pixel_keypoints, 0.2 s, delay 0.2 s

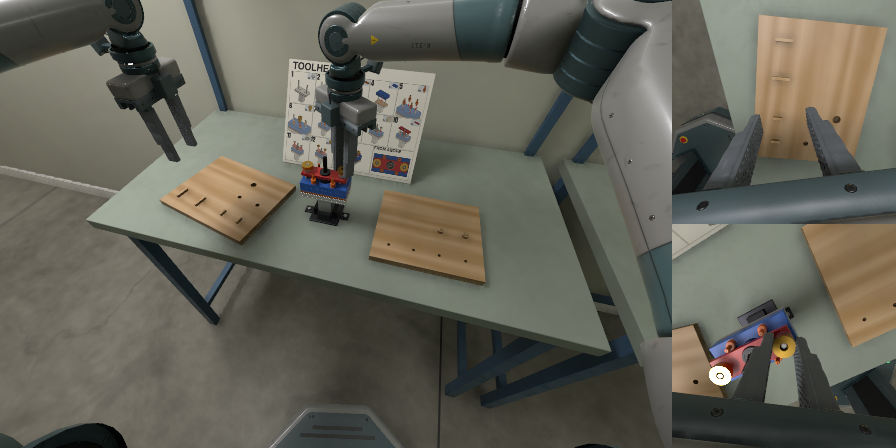R 17 -128 618, 1 66 75, 62 59 -52, 25. L -352 -173 616, 0 65 76, 27 -73 63, 52. Base. Head 2 49. Camera 1400, 0 -65 -76

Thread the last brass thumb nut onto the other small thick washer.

R507342503507413494505421511 L319306500
